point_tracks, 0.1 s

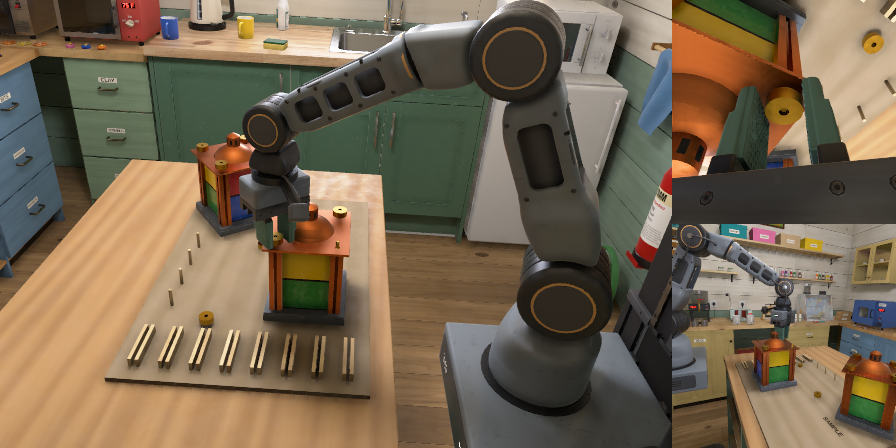R -97 16 879, -5 85 52, -81 26 -52, 28. Base. Camera 649, 5 -85 -52
0: (273.8, 165.0, 0.817)
1: (287.1, 229.2, 0.891)
2: (261.2, 237.4, 0.866)
base: (0.000, 0.000, 0.000)

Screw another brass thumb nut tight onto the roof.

0: (273.8, 165.5, 0.817)
1: (278.7, 231.2, 0.886)
2: (270.0, 236.2, 0.872)
